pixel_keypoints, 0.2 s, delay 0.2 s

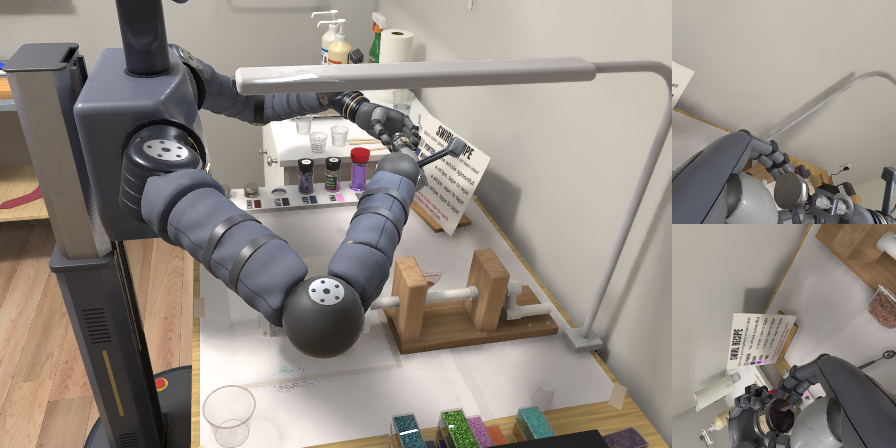R 131 -141 1089, -12 -65 75, 44 64 63, 31, tips 14 22 124, 24 67 125, 6 68 125, -10 43 56, -22 42 51. L 126 -164 1115, 13 65 -75, -96 -11 -26, 32, tips 15 -22 124, 24 -69 125, 7 -69 125, -10 -43 56, -22 -42 51. Base. Camera 811, 3 -83 -56

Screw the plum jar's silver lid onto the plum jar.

R581444500567378503565401495t502518496i499491498m501492498r500500501l500500500 L550330499553380506571372491t503469490i497517495m499515494r500500500l501500501 B500500500
